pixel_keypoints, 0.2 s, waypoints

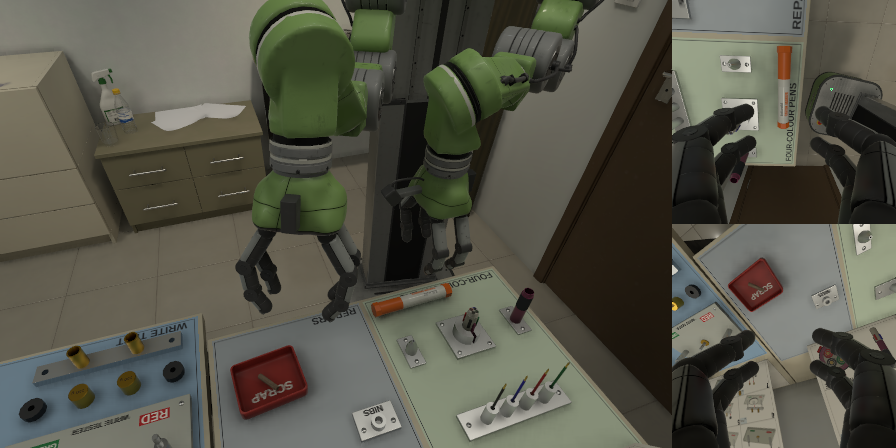R -40 82 436, -4 91 41, 99 9 -11, 56, tips 18 -36 146, 18 36 147, -18 35 146, -18 -36 146. L 147 38 614, 0 76 65, -31 -61 72, 60, tips 18 38 147, 18 -38 147, -18 -38 147, -18 37 147. Base. Camera 564, 0 -76 -65

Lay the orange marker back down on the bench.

done
